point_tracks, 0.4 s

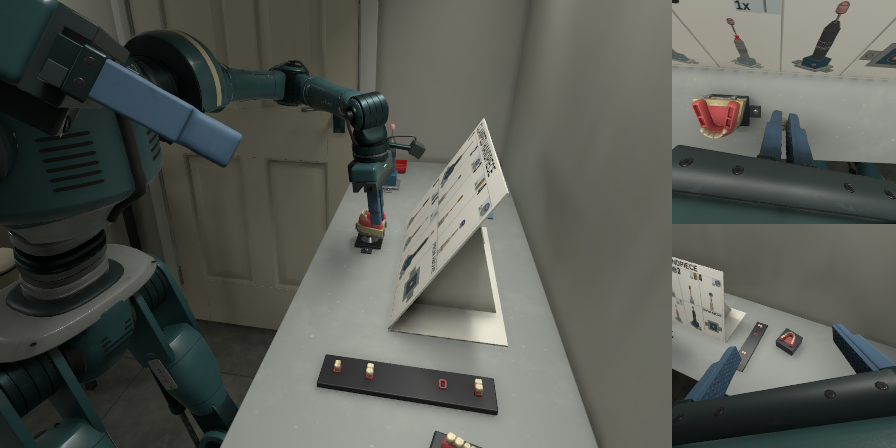R -84 -59 302, 82 43 37, 29 23 -93, 110. L 82 -14 889, 12 90 42, -37 44 -82, 7. Base. Camera 504, -1 -89 -45
0: (17.5, 29.2, 0.258)
1: (207.6, 130.7, 0.363)
2: (214.1, 141.1, 0.242)
10: (370.8, 157.7, 0.838)
11: (374.2, 218.7, 0.878)
12: (378.2, 212.9, 0.900)
base: (0.000, 0.000, 0.000)

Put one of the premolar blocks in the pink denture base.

0: (17.4, 29.2, 0.258)
1: (207.6, 130.7, 0.363)
2: (213.9, 141.1, 0.242)
10: (367.3, 146.7, 0.900)
11: (374.2, 202.8, 0.944)
12: (374.1, 199.0, 0.962)
